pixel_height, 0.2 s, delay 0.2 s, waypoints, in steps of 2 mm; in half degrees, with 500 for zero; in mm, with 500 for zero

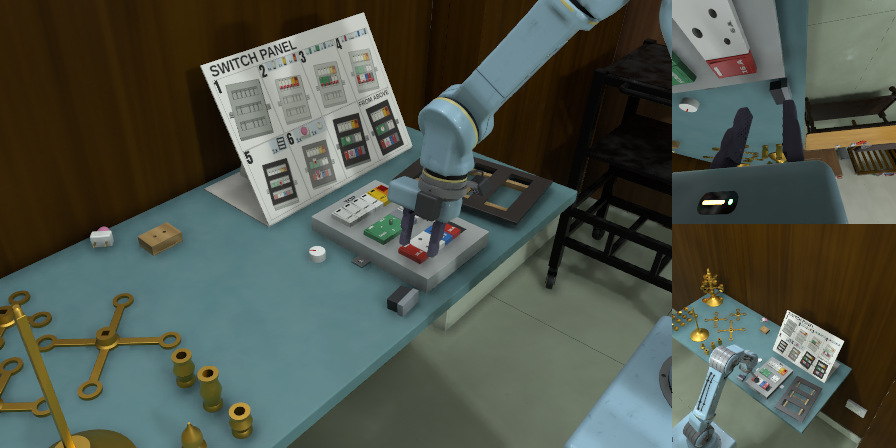R 139 567 763, -12 98 -17, 78 -1 -62, 38. Camera 1475, 0 57 82, 100 0 0

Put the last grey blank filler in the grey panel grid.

R416268446518497487500
